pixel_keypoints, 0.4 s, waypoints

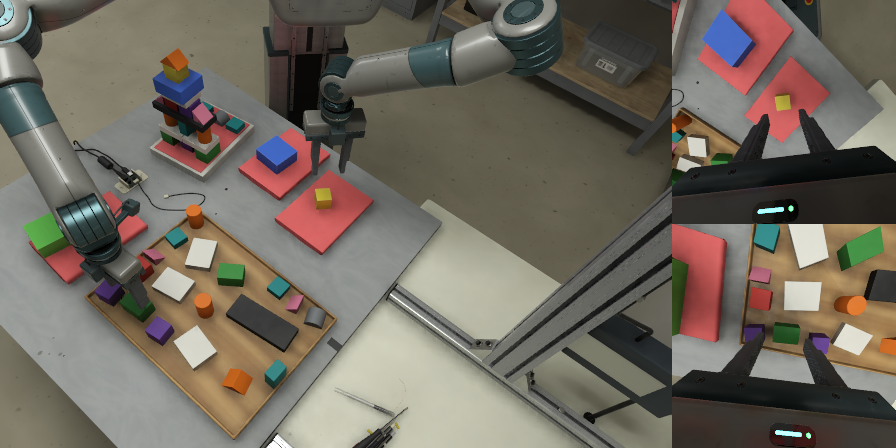R -430 138 970, -11 56 82, 83 51 -24, 74. L -18 -135 1122, -10 56 82, 98 -9 19, 55. Base. Camera 1015, 11 -56 -82

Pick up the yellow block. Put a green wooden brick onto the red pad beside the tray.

R279558511279582510311619510 L492391558503438553473441553 B500500500
